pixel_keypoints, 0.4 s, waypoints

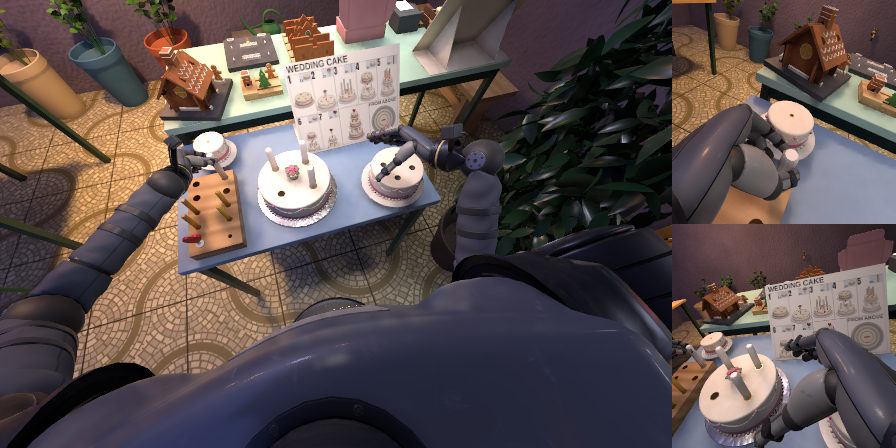R 98 -167 550, -79 28 55, -11 -94 32, 96, tips 15 -12 123, 21 106 124, 4 106 125, -13 107 122, -28 104 102. L -401 -209 712, 42 -30 86, 84 49 -23, 10, tips 15 -28 124, 16 -63 126, 6 -43 74, -10 -40 66, -21 -39 59. Base. Head -16 64. Camera 695, 0 -43 -90

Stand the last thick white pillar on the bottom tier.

L333404499376402500371399497t501492498i501507498m500500497r500500497l501500497 B500500499
